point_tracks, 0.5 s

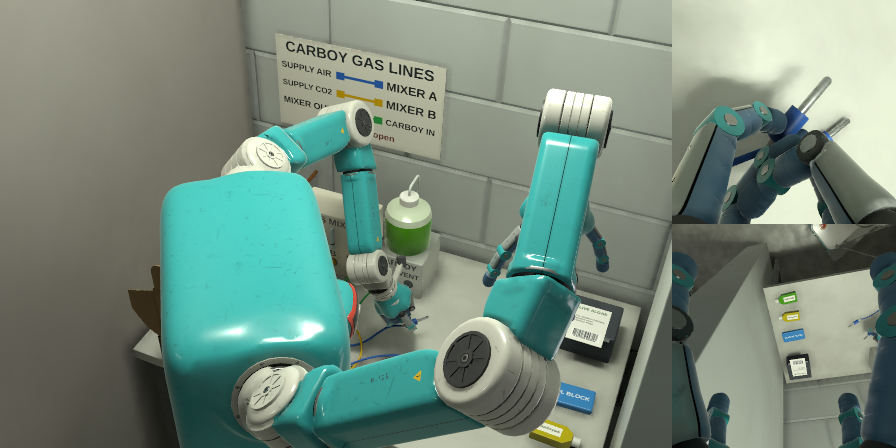R 259 58 1062, 1 78 63, -17 -62 77, 126, tips 0 -73 123, 72 0 123, 0 72 123, -72 0 123. L 160 213 1900, 45 58 68, 82 -56 -6, 0, tips 0 -23 79, 7 0 120, 0 7 96, -15 0 123. Base. Camera 1426, -2 -78 -63
0: (560.4, 192.3, 0.986)
1: (567.7, 311.5, 1.006)
2: (525.7, 232.8, 1.118)
3: (0.000, -0.073, 0.123)
4: (0.072, 0.000, 0.123)
5: (0.000, 0.072, 0.123)
6: (-0.072, 0.000, 0.123)
10: (385.5, 290.6, 1.819)
11: (411.6, 317.0, 1.899)
12: (404.0, 322.1, 1.900)
13: (0.000, -0.023, 0.079)
14: (0.007, 0.000, 0.120)
15: (0.000, 0.007, 0.096)
16: (-0.015, 0.000, 0.123)
base: (0.000, 0.000, 0.000)

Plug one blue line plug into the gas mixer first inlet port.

0: (560.4, 192.2, 0.986)
1: (567.8, 311.4, 1.006)
2: (525.8, 232.8, 1.118)
10: (339.2, 272.3, 1.846)
11: (362.9, 294.2, 1.939)
12: (356.6, 300.5, 1.937)
13: (0.000, -0.023, 0.085)
14: (-0.006, 0.000, 0.112)
15: (0.000, 0.014, 0.084)
16: (-0.003, 0.000, 0.116)
